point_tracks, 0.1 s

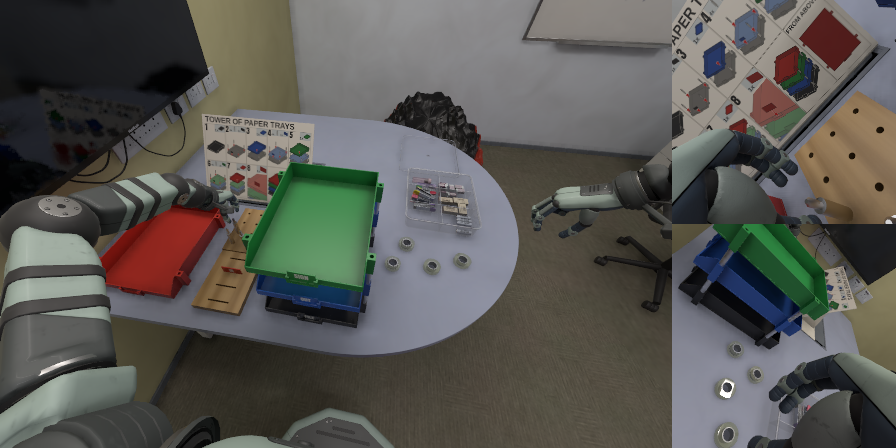R 437 10 525, 1 66 75, -83 -41 38, 31, tips 13 17 104, 20 61 105, 5 61 105, -9 34 55. L -330 -30 816, 1 66 75, -9 75 -65, 36, tips 13 -15 105, 20 -64 106, 5 -64 105, -8 -34 55. Base. Camera 706, 0 -66 -75
0: (594.0, 181.4, 0.435)
1: (564.8, 233.1, 0.515)
2: (536.3, 222.6, 0.534)
3: (0.013, 0.017, 0.104)
4: (0.020, 0.061, 0.105)
5: (0.005, 0.061, 0.105)
6: (-0.009, 0.034, 0.055)
10: (217.3, 184.1, 0.726)
11: (227.4, 220.0, 0.798)
12: (233.6, 207.1, 0.835)
13: (0.013, -0.015, 0.105)
14: (0.020, -0.064, 0.106)
15: (0.005, -0.064, 0.105)
16: (-0.008, -0.034, 0.055)
base: (0.000, 0.000, 0.000)

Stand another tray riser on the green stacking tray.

0: (593.9, 181.3, 0.435)
1: (564.8, 233.1, 0.515)
2: (536.0, 222.5, 0.534)
3: (0.013, 0.018, 0.104)
10: (218.7, 189.8, 0.739)
11: (229.3, 223.1, 0.816)
12: (234.0, 212.7, 0.845)
13: (0.013, -0.021, 0.105)
14: (0.020, -0.057, 0.106)
15: (0.005, -0.059, 0.105)
16: (-0.008, -0.034, 0.056)
